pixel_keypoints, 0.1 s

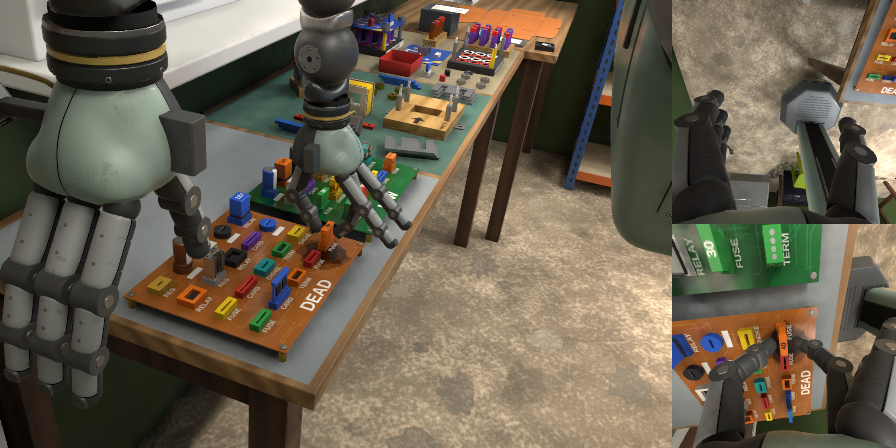R -11 0 859, 0 88 48, 92 18 -34, 17, tips 0 -18 145, 23 103 129, 0 16 147, -23 98 133. L -131 45 406, -8 86 51, 36 -45 82, 126, tips 0 76 145, 23 -74 147, 0 -74 147, -23 -74 147. Base. Camera 471, 8 -86 -51

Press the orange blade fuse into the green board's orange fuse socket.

R490377501480496500501503502t500500500i500500500m500500500r500505495 L280343500 B500500500
